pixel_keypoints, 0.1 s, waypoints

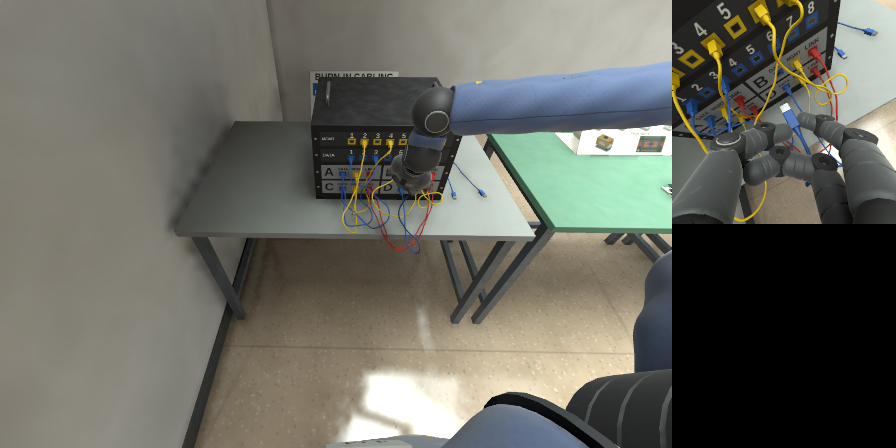R 207 -126 878, 8 8 99, 81 58 -11, 0, tips 0 -1 169, 15 25 177, -15 -24 119. Base. Head -14 46. Camera 1570, 0 -69 -72

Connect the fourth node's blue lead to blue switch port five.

R569408557560420549566425549t500516488i500476491m500499499 B500501500 E500500
